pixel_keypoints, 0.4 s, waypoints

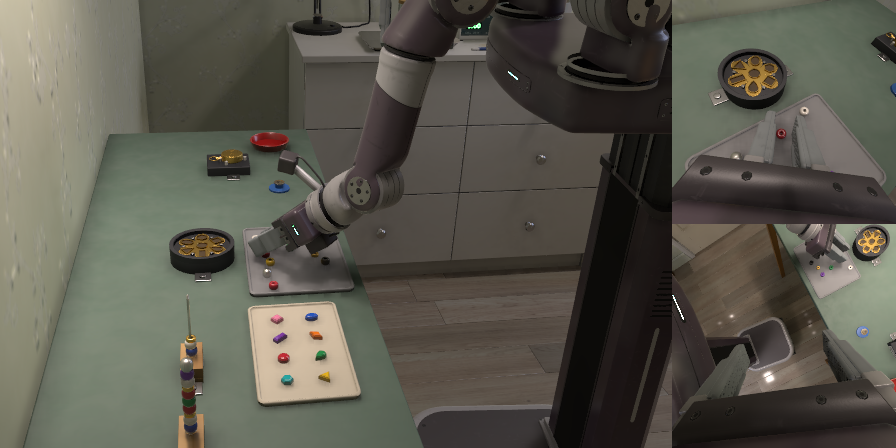R 130 -297 1224, -6 100 3, -99 -6 13, 94. L -107 26 1148, -70 34 62, 50 -38 78, 23. Base. Camera 582, 3 -89 -46

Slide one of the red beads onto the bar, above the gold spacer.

R584125500615225500544222500 L483491503437523503420540503
